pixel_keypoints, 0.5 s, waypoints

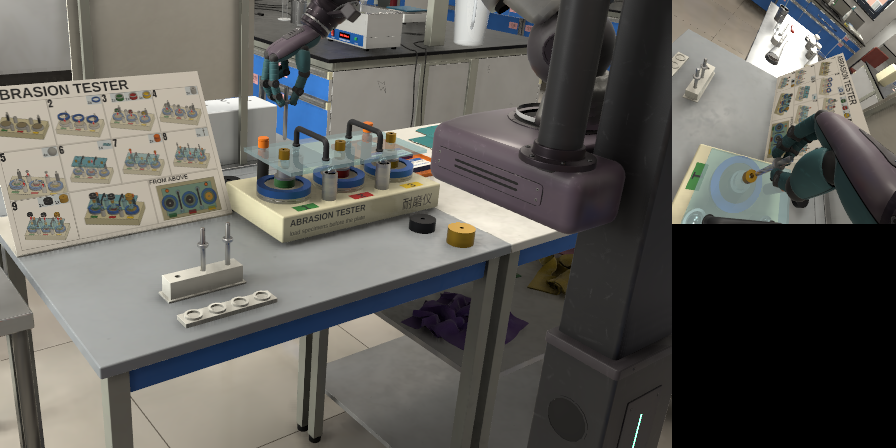R -95 -237 1410, -6 93 36, -93 8 -37, 10, tips 15 33 124, 24 58 126, 6 57 125, -10 43 56, -22 41 51. Base. Camera 584, 6 -92 -39

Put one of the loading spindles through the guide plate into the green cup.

R452234506454329505444329507t501514496i499493498m500494497r500500500l501500501 B500500500
